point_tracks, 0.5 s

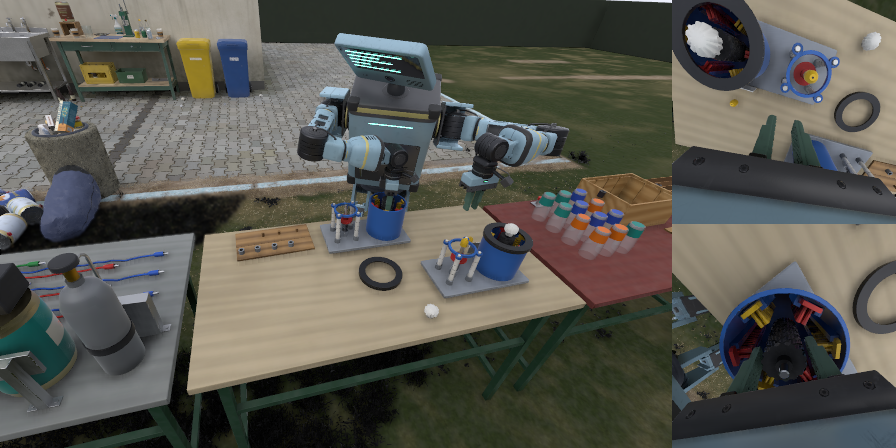R 209 -83 1267, -5 80 60, -12 59 -80, 58. L 454 -61 1060, -4 81 59, -94 16 -29, 23. Base. Camera 833, 4 -80 -59
0: (391.4, 176.0, 1.196)
1: (386.8, 197.5, 1.298)
2: (386.9, 207.8, 1.236)
10: (480.9, 172.9, 0.989)
11: (464.4, 205.8, 1.054)
12: (474.8, 204.0, 1.066)
base: (0.000, 0.000, 0.000)

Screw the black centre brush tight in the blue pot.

0: (391.4, 176.0, 1.196)
1: (388.3, 198.4, 1.293)
2: (385.3, 206.8, 1.241)
10: (480.8, 172.9, 0.989)
11: (464.4, 205.8, 1.054)
12: (474.8, 204.0, 1.066)
